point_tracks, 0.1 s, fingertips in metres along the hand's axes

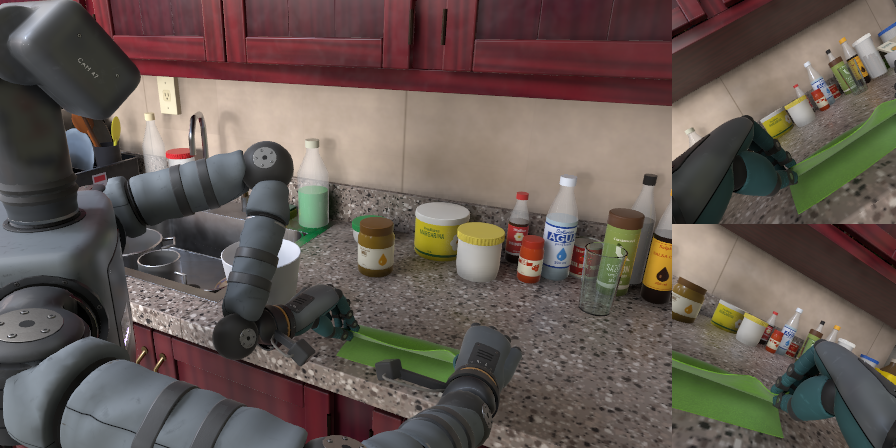R 208 207 786, 18 43 89, 44 -84 31, 0, tips 13 39 125, 22 48 125, 4 49 126, -12 46 122, -27 49 110. L 23 174 870, 53 53 66, -45 84 -31, 0, tips 15 -36 126, 21 -51 126, 4 -49 126, -13 -47 122, -28 -49 110. Camera 1448, 0 -93 -36
0: (477.3, 342.4, 0.680)
1: (469.9, 366.2, 0.783)
2: (474.6, 354.0, 0.789)
3 thumb: (0.013, 0.039, 0.125)
4 index: (0.022, 0.048, 0.125)
5 middle: (0.004, 0.049, 0.126)
6 ring: (-0.012, 0.046, 0.122)
7 little: (-0.027, 0.049, 0.110)
10: (307.8, 295.4, 0.791)
11: (345.9, 332.4, 0.867)
12: (351.2, 321.7, 0.873)
13 thumb: (0.015, -0.036, 0.126)
14 index: (0.021, -0.051, 0.126)
15 middle: (0.004, -0.049, 0.126)
16 ring: (-0.013, -0.047, 0.122)
17 little: (-0.028, -0.049, 0.110)

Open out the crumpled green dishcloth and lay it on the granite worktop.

0: (475.2, 350.5, 0.674)
1: (468.0, 373.3, 0.777)
2: (472.8, 361.0, 0.784)
3 thumb: (0.016, 0.049, 0.122)
4 index: (0.021, 0.044, 0.123)
5 middle: (0.004, 0.045, 0.125)
6 ring: (-0.012, 0.047, 0.122)
10: (303.4, 301.0, 0.787)
11: (342.2, 339.7, 0.860)
12: (348.0, 329.0, 0.866)
13 thumb: (0.016, -0.050, 0.122)
14 index: (0.021, -0.046, 0.124)
15 middle: (0.004, -0.044, 0.124)
16 ring: (-0.013, -0.048, 0.122)
